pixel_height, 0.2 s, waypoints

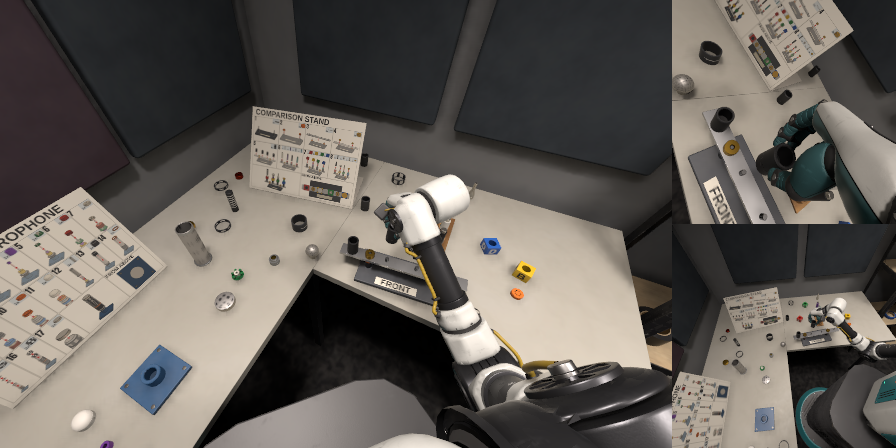R 145 533 458, 0 100 0, -24 0 97, 23, tips 15 27 124, 24 65 125, 6 65 125, -10 43 56, -22 42 51. Base. Head -18 48. Camera 736, 0 75 67, 100 0 0

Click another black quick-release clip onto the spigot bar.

R390241151501499500485t505536485i497479492m499481492r500500500l501499501 B500500500 E503500
